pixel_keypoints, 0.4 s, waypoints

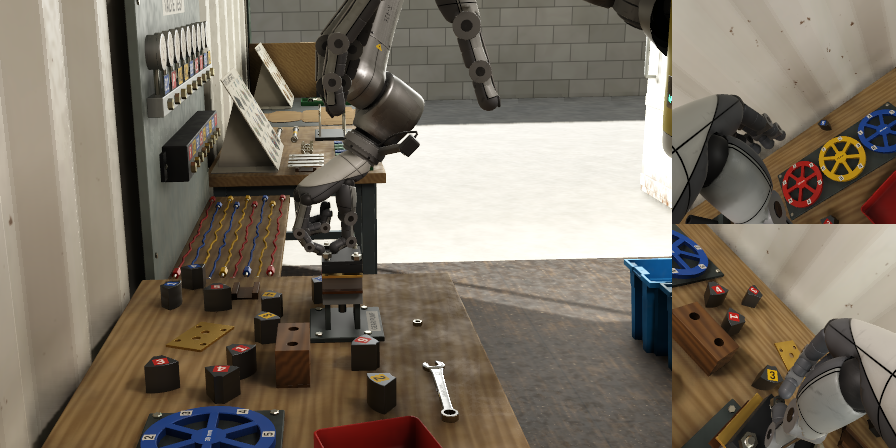R -14 41 1319, 2 97 25, -96 9 -27, 0, tips 18 39 122, 19 62 123, 7 47 75, -11 44 66. L 61 -104 727, 2 97 25, 100 -3 1, 104, tips 9 10 133, 25 -112 135, 6 -113 135, -11 -113 131. Base. Camera 1349, -2 -97 -25

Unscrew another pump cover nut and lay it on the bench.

R488417499497537497481538500t499495500i499505500m500500501r500500501 L574107500650304500498309500 B500500500
